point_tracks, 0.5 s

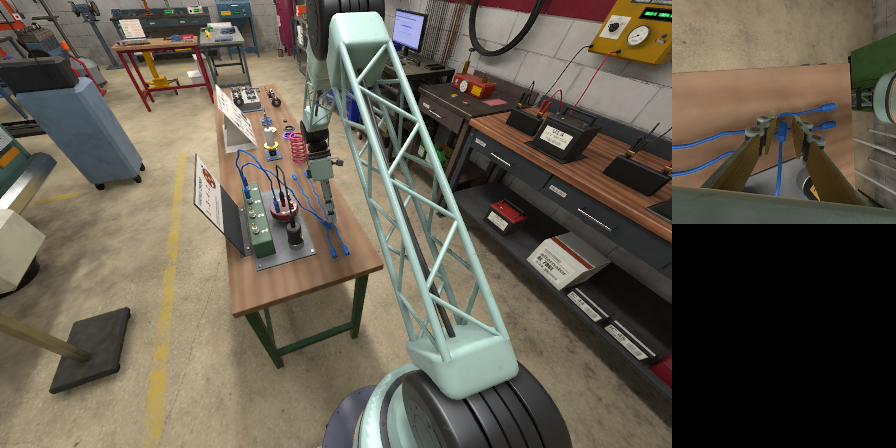R -18 -41 1043, 19 90 40, 5 40 -92, 31. Camera 1585, 0 -70 -72
0: (325.0, 186.1, 0.995)
1: (330.6, 211.2, 1.066)
2: (331.0, 215.6, 1.020)

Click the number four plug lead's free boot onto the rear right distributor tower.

0: (320.3, 190.7, 1.003)
1: (326.5, 215.5, 1.073)
2: (326.5, 219.9, 1.027)
